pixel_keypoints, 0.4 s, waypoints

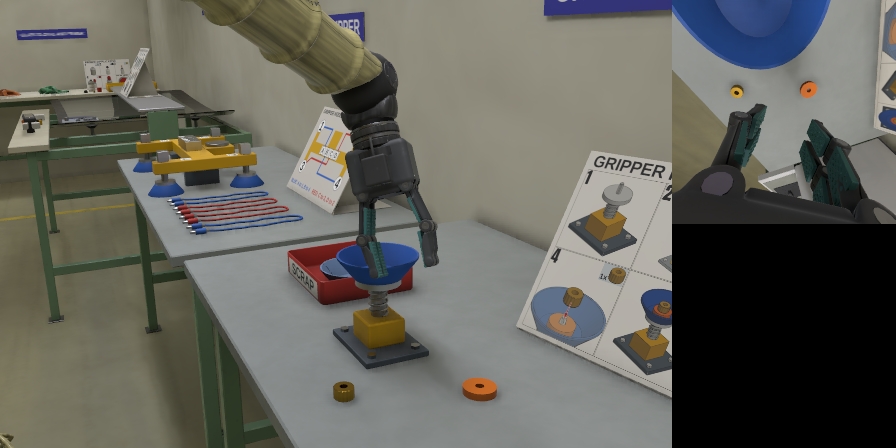R 85 44 874, 21 97 -9, 94 -23 -27, 56. Camera 458, -3 -96 -27

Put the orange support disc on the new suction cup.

R636530505607670482668671492
